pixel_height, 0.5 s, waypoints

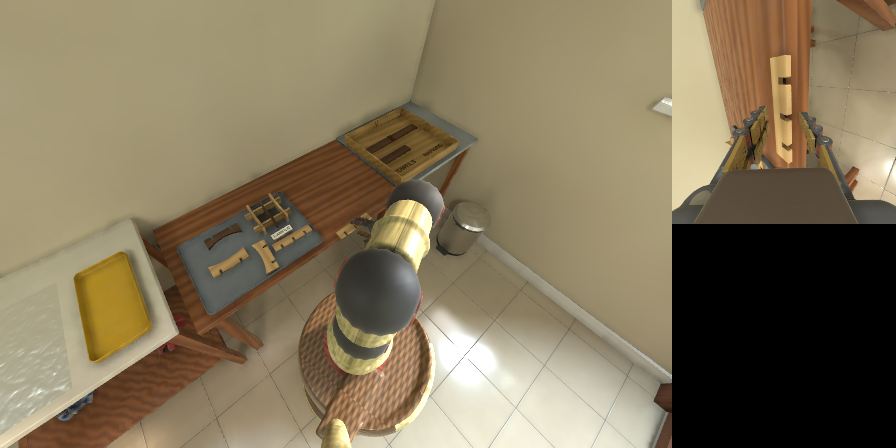R 105 940 631, -48 63 61, 39 78 -49, 50. Base. Camera 965, 0 82 57, 100 0 0

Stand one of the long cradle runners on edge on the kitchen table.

R357227016536500528493 B500500500
